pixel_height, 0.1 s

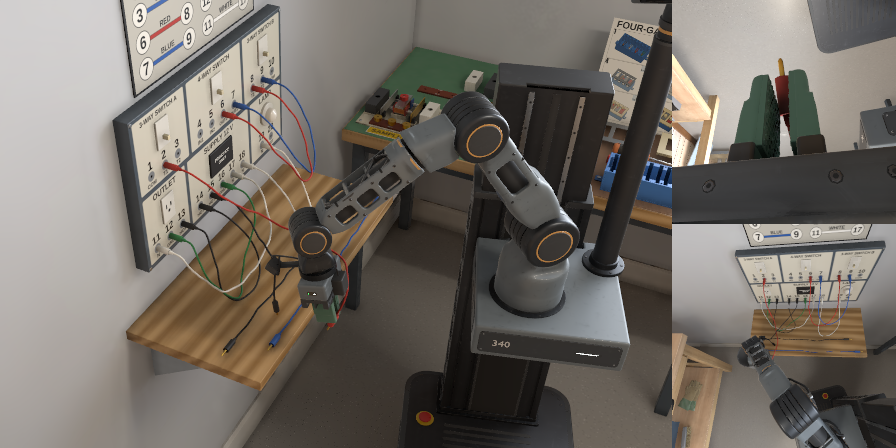R 13 1105 1139, 19 98 -7, 28 1 96, 11. Base. Camera 1213, 2 62 79, 100 -3 0

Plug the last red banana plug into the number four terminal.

R320313101505499514489 B500500500
